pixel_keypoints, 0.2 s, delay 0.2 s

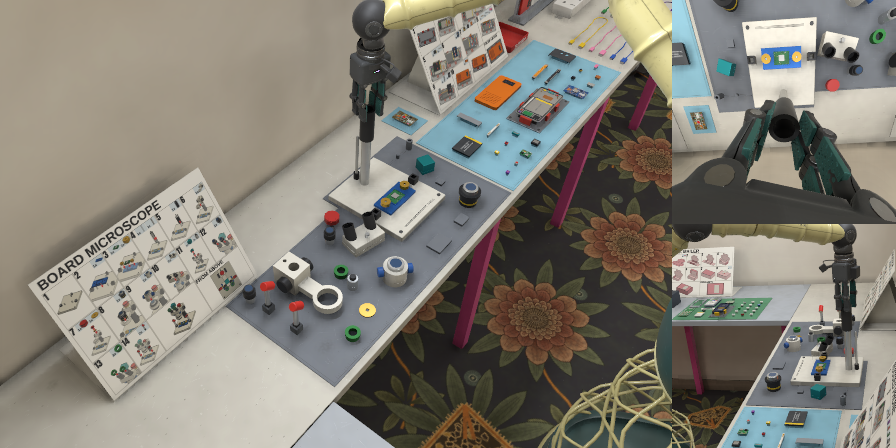R 77 -281 1552, 0 69 73, -86 37 -35, 34. Camera 1204, 0 -68 -73

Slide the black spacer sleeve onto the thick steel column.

R533266505539325504522334505
